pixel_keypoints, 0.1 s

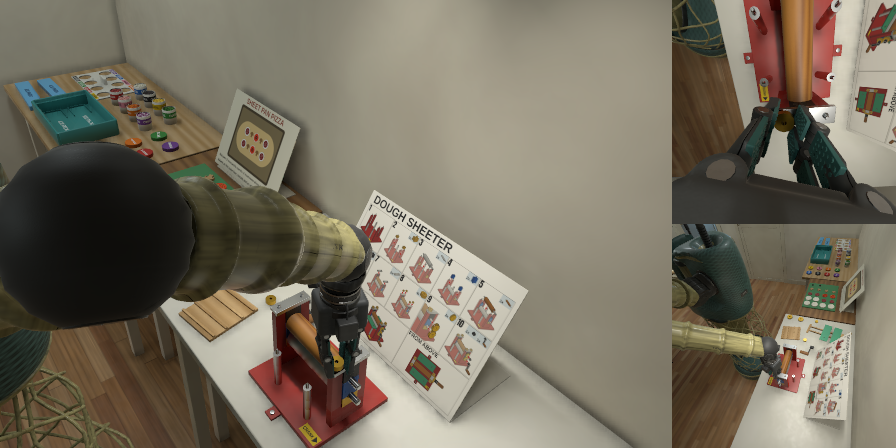R 1 229 924, -3 82 58, 96 -14 26, 22. Base. Camera 913, 3 -82 -58

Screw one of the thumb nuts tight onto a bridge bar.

R502622501491696508508699493 B500500500
